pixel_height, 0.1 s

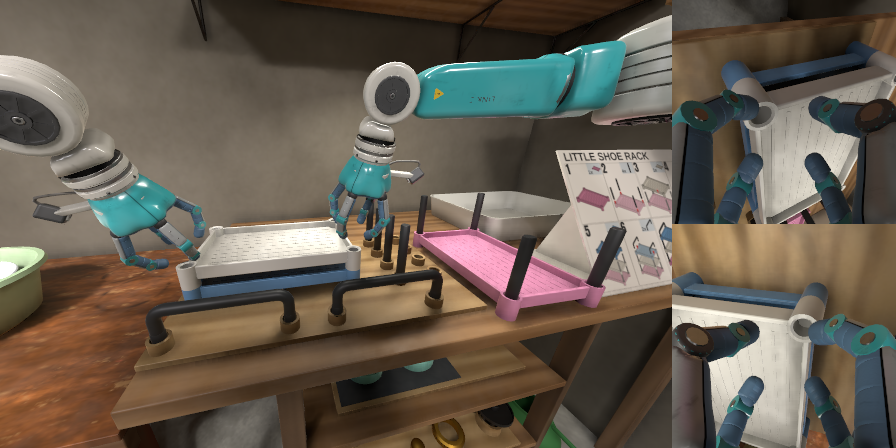R 32 141 389, -18 95 25, -54 12 -83, 50, tips 0 -32 123, 31 0 123, 0 32 123, -31 0 123. L -250 154 326, 10 87 49, -85 -18 49, 50, tips 0 32 123, 32 0 123, 0 -32 123, -32 0 123. Base. Head -21 20. Camera 278, 0 34 94, 100 0 0

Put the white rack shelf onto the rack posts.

R351229128500500500500t500500500i500500500m500500500r499500500 L179245124500500500501t500501500i500500499m500500500r499500500 B500500500 E500500
